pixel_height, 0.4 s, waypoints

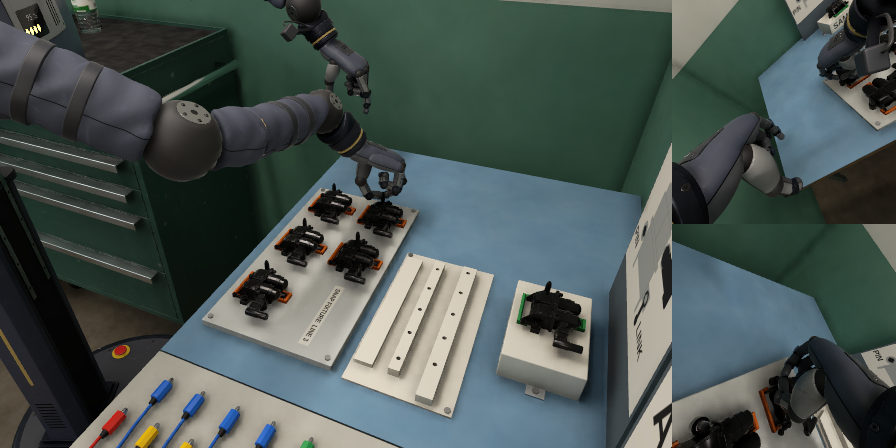R 84 528 807, 9 99 -14, 97 -5 24, 0, tips 18 37 106, 19 54 109, 7 45 63, -10 42 56, -22 42 51. L 20 429 1038, 1 100 0, -91 1 41, 45, tips 15 -6 124, 15 -87 125, 6 -44 74, -10 -40 66, -22 -39 60. Base. Camera 552, -1 59 81, 100 2 0

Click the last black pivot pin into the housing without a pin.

R383206010500500501501t503520488i505479484m500500500r500500500l500500500 L348105122500500500499t500500500i500500500m500500500r500500500l500500500 B500500500
